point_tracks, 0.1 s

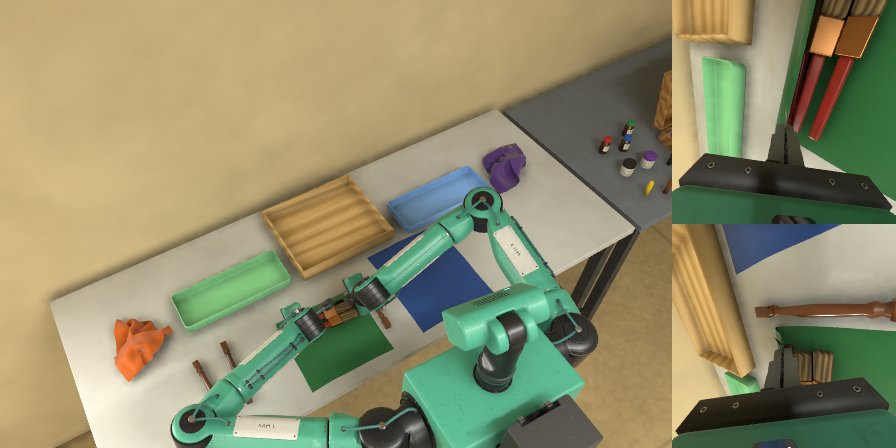R 40 207 1811, -26 13 96, 43 90 0, 2. L -130 282 1754, -28 13 95, 42 91 0, 2. Base. Camera 1566, -2 -64 -77
0: (361.2, 293.0, 1.696)
1: (347.2, 290.5, 1.811)
2: (350.4, 297.3, 1.811)
10: (298.6, 323.6, 1.640)
11: (290.7, 326.2, 1.754)
12: (287.5, 319.2, 1.754)
base: (0.000, 0.000, 0.000)

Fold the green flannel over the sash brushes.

0: (362.7, 296.1, 1.693)
1: (348.2, 292.3, 1.807)
2: (351.1, 298.5, 1.808)
10: (300.7, 326.3, 1.637)
11: (291.8, 327.3, 1.751)
12: (288.9, 320.9, 1.751)
